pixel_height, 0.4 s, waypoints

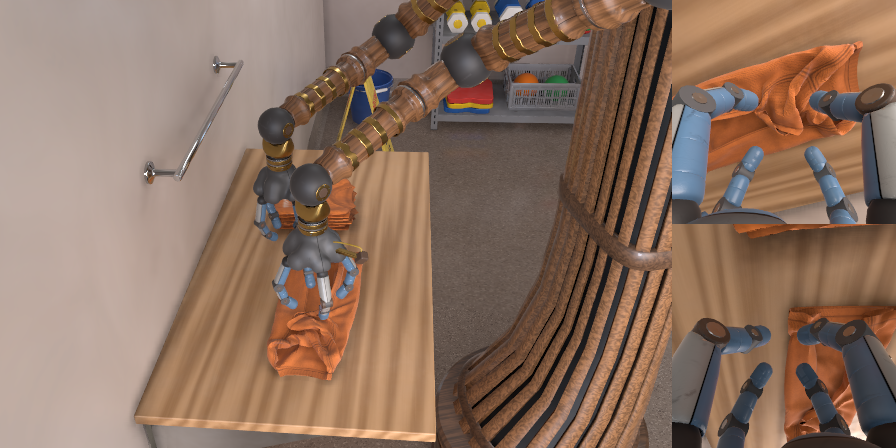R -154 978 1381, 0 100 0, 64 0 -77, 50, tips 0 -34 179, 34 0 179, 0 35 179, -35 0 179. L -70 971 1116, -1 100 0, 28 0 -96, 84, tips 0 52 179, 52 0 179, 0 -52 179, -52 0 179. Base. Camera 1080, -2 57 82, 100 3 0

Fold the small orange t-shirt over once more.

R284228102500500500501t500500500i499500500m501501500r500500500 L320285125500483499501t500499500i500500500m500500500r500500500 B500500500
